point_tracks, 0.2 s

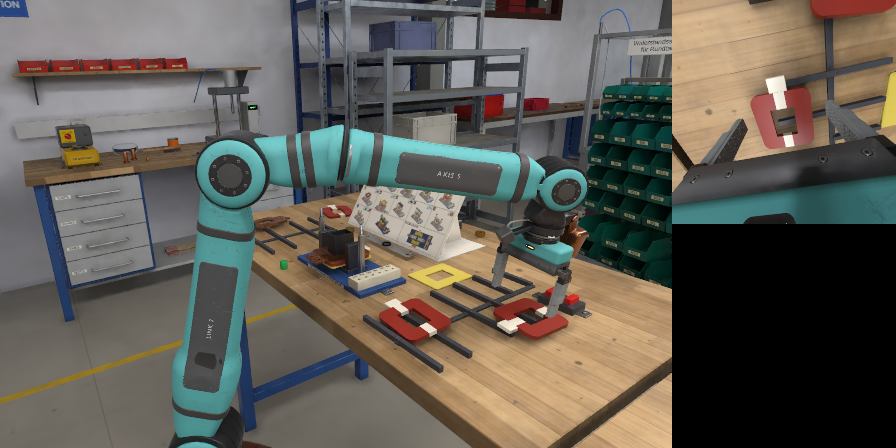R 359 135 897, -9 92 39, -57 -37 73, 110. Base. Camera 495, -3 -95 -31
0: (538.6, 236.9, 0.851)
1: (553.4, 310.7, 0.850)
2: (494.4, 278.3, 0.945)
base: (0.000, 0.000, 0.000)

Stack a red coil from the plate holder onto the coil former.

0: (541.0, 241.8, 0.850)
1: (555.5, 316.0, 0.847)
2: (497.5, 282.9, 0.945)
